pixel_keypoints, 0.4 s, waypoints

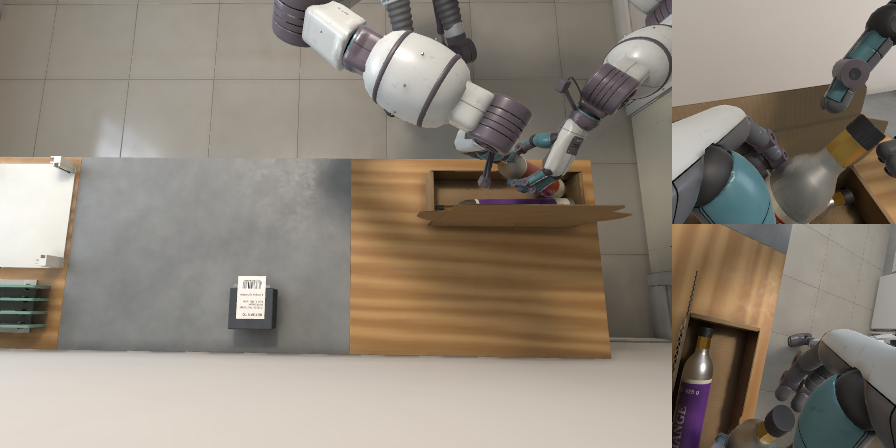R 367 -161 975, 72 17 68, -59 -38 71, 52, tips 21 22 153, 34 95 154, 9 95 154. L 451 -139 1057, -47 15 87, 2 -98 19, 53, tips 22 -20 153, 34 -93 155, 9 -94 155. Base. Camera 1234, -2 -19 -98

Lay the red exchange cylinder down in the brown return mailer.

R619360464660391468635380465t500501499i500500500m500500500 L720394505676400503676432505t503462491i498521495m499519495 B500500500
